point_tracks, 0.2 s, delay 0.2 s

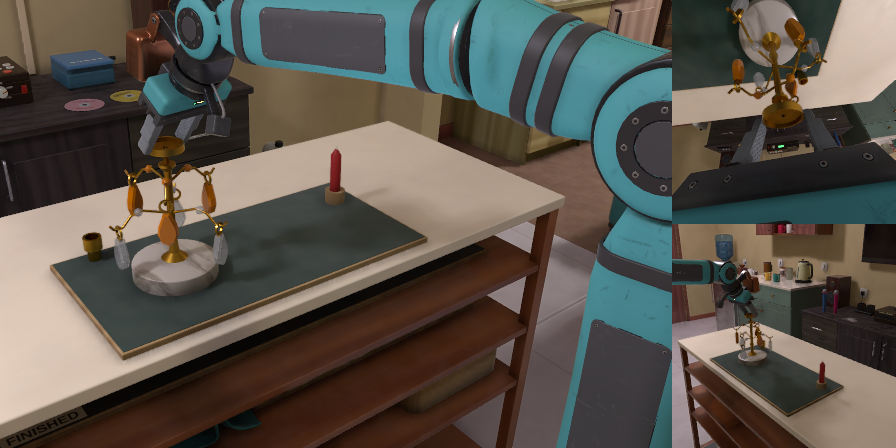R -243 -121 1023, -46 53 71, -66 32 -67, 53. Camera 615, 3 -88 -47
0: (190.9, 80.7, 0.938)
1: (184.8, 131.5, 1.048)
2: (142.5, 144.1, 0.999)

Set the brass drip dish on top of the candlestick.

0: (191.5, 85.6, 0.942)
1: (184.6, 136.0, 1.051)
2: (143.8, 148.3, 1.003)
